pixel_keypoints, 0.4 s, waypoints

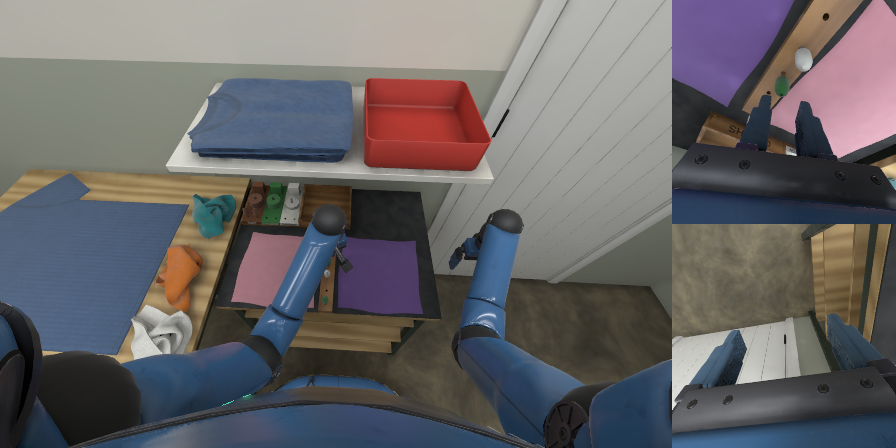R 421 130 856, 0 58 81, -100 -4 3, 94. L -31 87 798, -8 42 90, -93 29 -21, 30. Head 3 54. Camera 795, 0 -58 -81

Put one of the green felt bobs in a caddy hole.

R648530500649561500613558500 L492523495484548497499541495 E501500
